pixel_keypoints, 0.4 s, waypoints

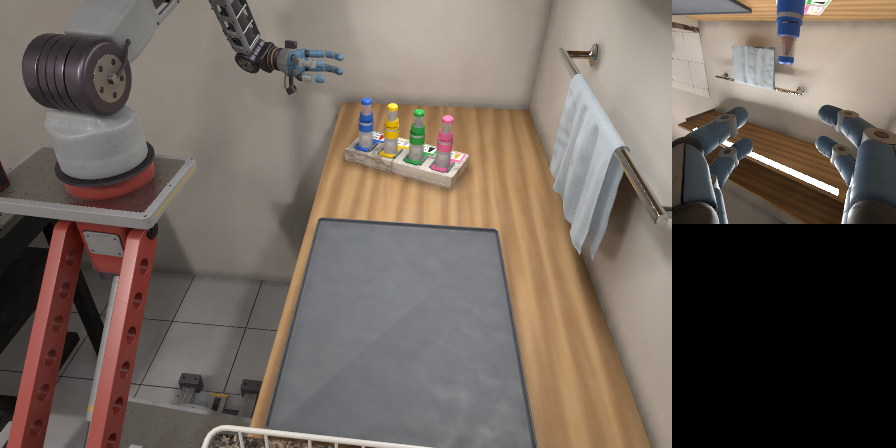R -17 -400 1374, 85 27 -45, 52 -42 74, 70, tips 19 -43 146, 18 43 146, -18 43 147, -18 -43 146. Base. Camera 739, -1 -80 -60

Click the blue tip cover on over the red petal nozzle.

done
